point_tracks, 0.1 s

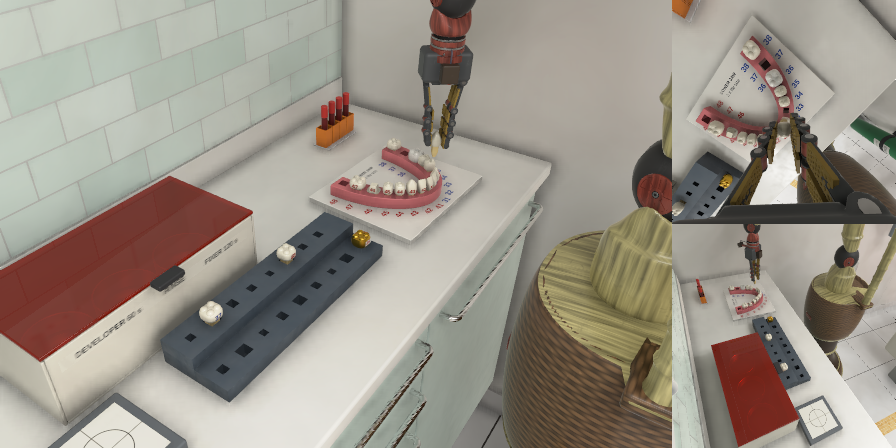R 202 -179 1245, -2 82 58, 100 -4 9, 19. Camera 710, 0 -82 -58
0: (442.2, 77.7, 1.176)
1: (425.7, 134.7, 1.244)
2: (444.9, 134.1, 1.247)

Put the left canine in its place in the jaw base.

0: (443.7, 83.0, 1.191)
1: (432.2, 138.7, 1.259)
2: (441.8, 138.4, 1.261)
